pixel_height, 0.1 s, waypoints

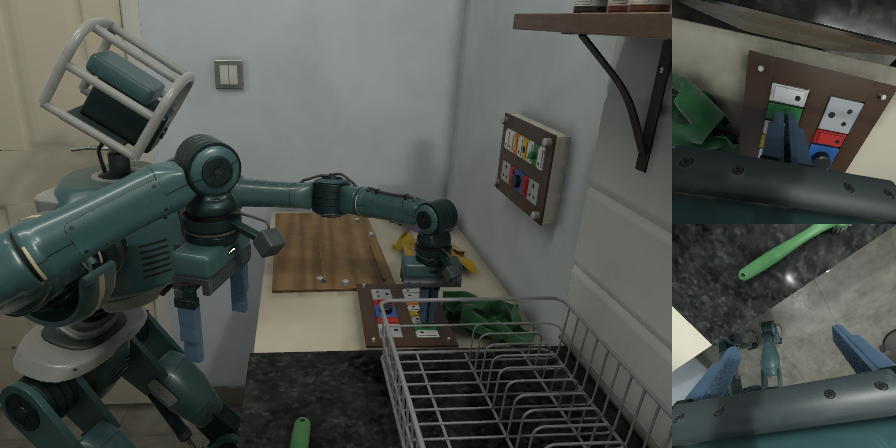R -142 368 595, 0 100 0, -28 0 -96, 110. L 191 553 945, -1 100 0, -100 -1 -3, 3. Base. Camera 617, 1 36 93, 100 -2 0

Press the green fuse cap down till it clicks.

R218324249 L425317055501499500503 B500500500
